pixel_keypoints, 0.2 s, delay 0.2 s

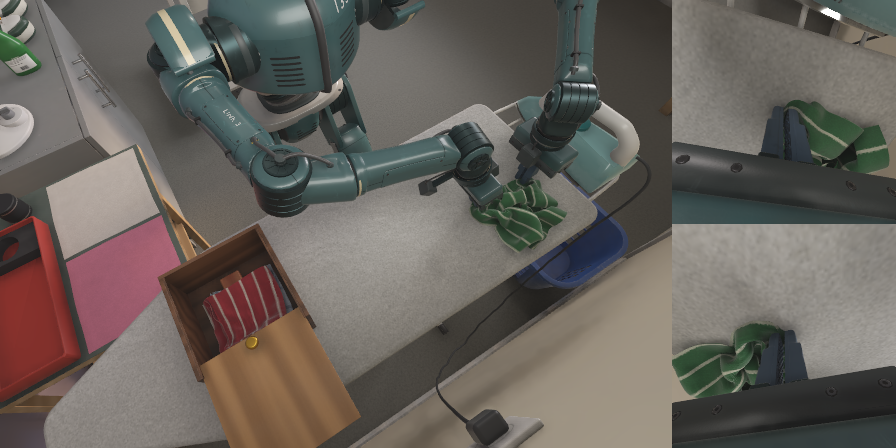R 294 -54 764, 39 34 86, -43 -75 50, 5. L 403 -103 784, 9 46 88, 52 73 -43, 4. Base. Camera 813, -6 -44 -90

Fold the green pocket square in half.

R636426502642469505637460500 L709374505689435504683426501 B500500500
